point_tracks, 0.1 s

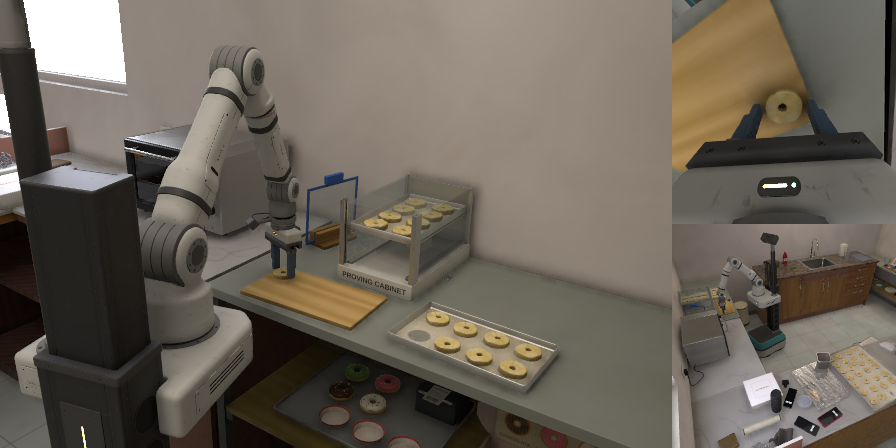R -140 119 1633, -2 94 35, -59 -29 75, 65. Base. Camera 719, 2 -94 -35
0: (281.9, 225.6, 1.591)
1: (290.9, 273.5, 1.601)
2: (274.2, 262.5, 1.665)
base: (0.000, 0.000, 0.000)

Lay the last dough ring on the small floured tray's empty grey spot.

0: (281.9, 227.2, 1.593)
1: (290.9, 275.0, 1.603)
2: (274.2, 263.9, 1.667)
